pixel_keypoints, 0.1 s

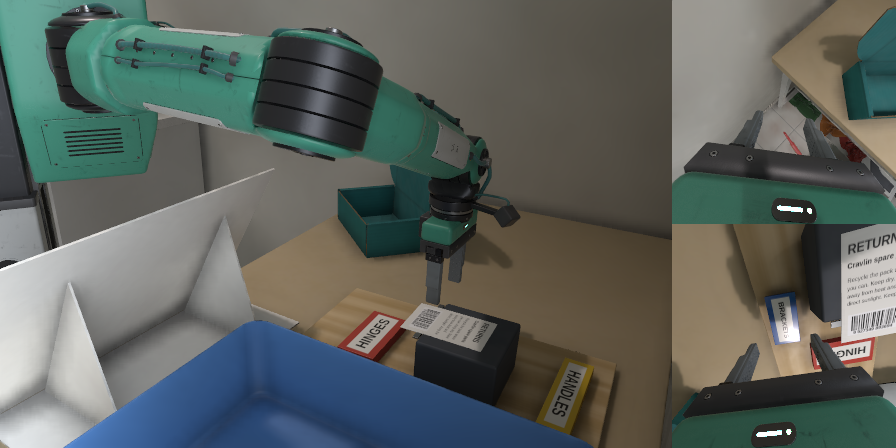R 174 97 888, -1 93 37, -55 31 -78, 76. L -59 -243 1503, 57 74 35, 5 39 -92, 60. Base. Camera 511, 0 -93 -38

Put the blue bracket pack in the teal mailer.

R613497498618584498594620497 L451311500478370500477360500 B500500500
